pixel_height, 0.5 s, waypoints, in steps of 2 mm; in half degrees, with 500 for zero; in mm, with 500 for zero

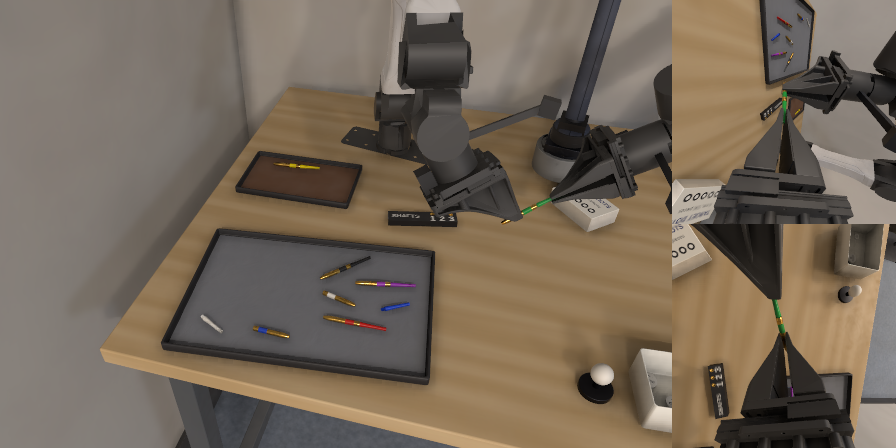R 233 476 591, 48 85 -23, 5 -30 -95, 6. L 290 455 597, -87 49 4, -46 -84 27, 4. Camera 1398, 0 64 77, 100 0 0

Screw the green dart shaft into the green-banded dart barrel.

R513211461500500500495 L560197469502499498512
